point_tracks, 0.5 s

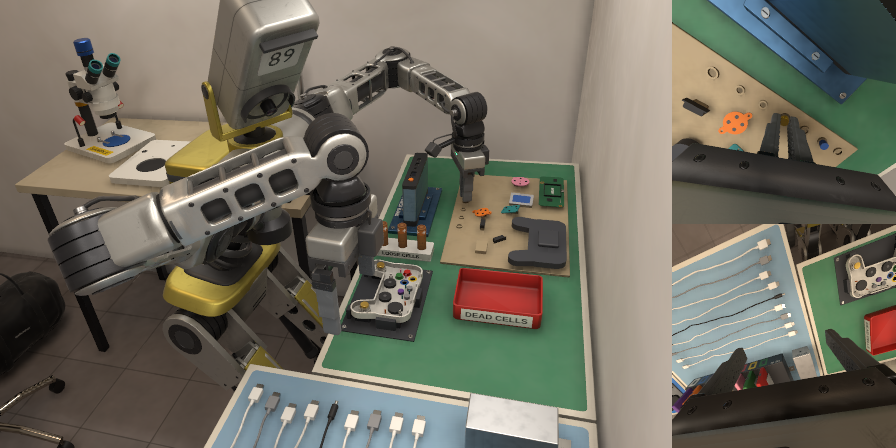R 18 90 760, 9 83 54, 39 -53 75, 110. L 299 -69 1360, 9 83 54, -9 -54 84, 12. Base. Camera 738, -9 -83 -54
0: (341.4, 214.1, 0.695)
1: (329.3, 326.1, 0.712)
2: (366.9, 263.1, 0.809)
10: (466.6, 145.6, 1.295)
11: (463.0, 189.5, 1.373)
12: (466.8, 196.3, 1.347)
base: (0.000, 0.000, 0.000)

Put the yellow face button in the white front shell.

0: (341.3, 214.2, 0.695)
1: (329.1, 326.3, 0.711)
2: (366.8, 263.2, 0.809)
10: (466.4, 138.2, 1.281)
11: (463.1, 183.2, 1.358)
12: (466.4, 189.2, 1.335)
